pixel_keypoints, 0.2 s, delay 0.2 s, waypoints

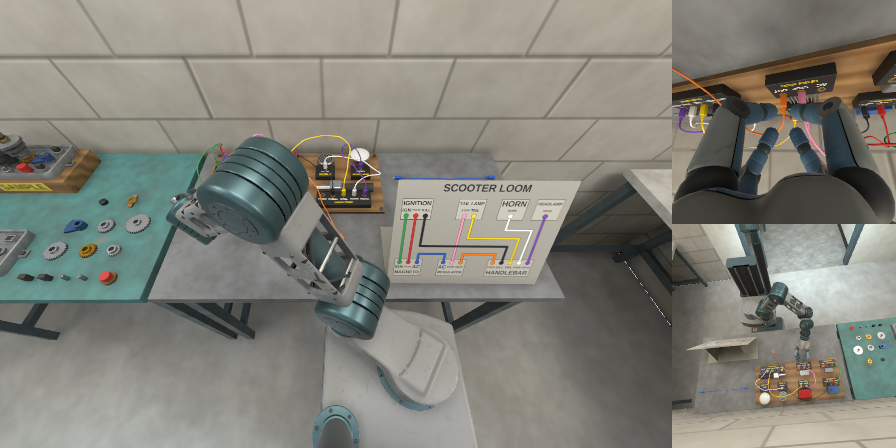R -195 -95 759, 20 -19 96, -54 -84 -5, 31, tips 0 -25 157, 25 0 157, 0 25 158, -25 0 157. Base. Head 2 56. Camera 1536, 0 -56 -83

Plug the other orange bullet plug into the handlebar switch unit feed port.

R406463440435470449423444449t500500500i501500500m500501500r499500500 B500500500 E499499
